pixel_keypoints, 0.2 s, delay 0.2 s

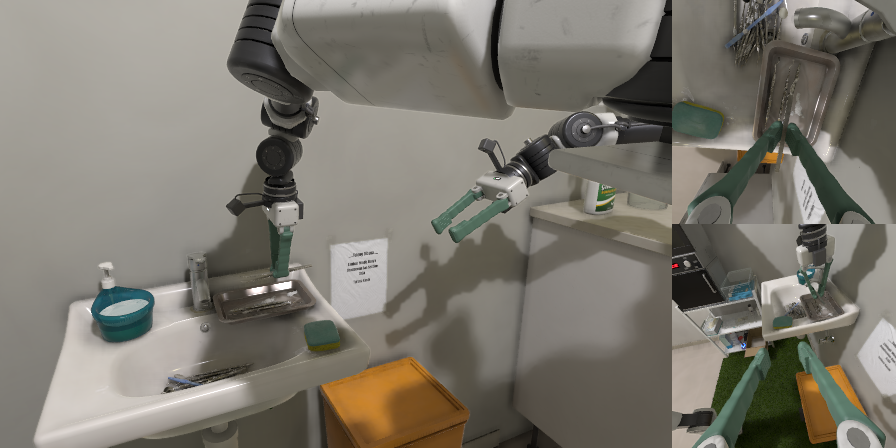R 223 9 847, -80 58 -14, -35 -26 90, 45. L -119 96 900, -5 92 39, -41 -38 83, 5. Camera 1236, -2 -96 -28

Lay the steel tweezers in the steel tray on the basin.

R656454500 L431510553426579549429585556
